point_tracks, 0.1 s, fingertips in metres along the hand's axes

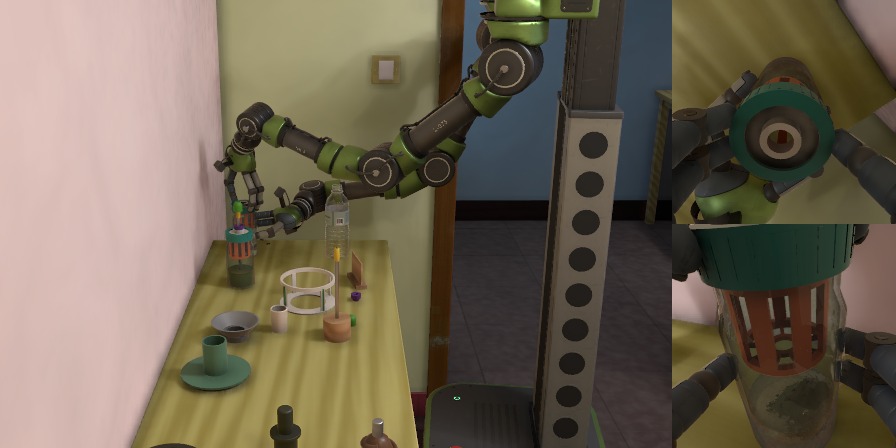R -232 21 2220, -89 33 -31, -41 -30 86, 59, tips 0 -37 145, 12 39 146, -12 40 146. L -238 -54 2194, 3 95 32, -69 -21 69, 56, tips 0 37 145, 12 -37 147, -12 -37 146. Camera 823, 0 -94 -33
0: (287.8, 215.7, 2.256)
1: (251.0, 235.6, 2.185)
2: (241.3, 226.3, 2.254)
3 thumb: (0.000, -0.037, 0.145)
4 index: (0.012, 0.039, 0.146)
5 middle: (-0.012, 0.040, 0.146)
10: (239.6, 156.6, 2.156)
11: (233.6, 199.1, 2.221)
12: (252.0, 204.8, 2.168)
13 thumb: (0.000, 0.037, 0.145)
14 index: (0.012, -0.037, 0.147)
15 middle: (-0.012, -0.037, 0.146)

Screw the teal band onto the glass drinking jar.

0: (287.9, 215.6, 2.257)
1: (250.1, 234.7, 2.192)
2: (242.3, 227.1, 2.248)
3 thumb: (0.000, -0.003, 0.134)
4 index: (0.012, 0.010, 0.139)
5 middle: (-0.012, 0.010, 0.139)
10: (239.5, 156.8, 2.156)
11: (235.3, 199.8, 2.215)
12: (250.0, 204.3, 2.173)
13 thumb: (0.000, 0.015, 0.140)
14 index: (0.012, -0.017, 0.143)
15 middle: (-0.012, -0.017, 0.142)
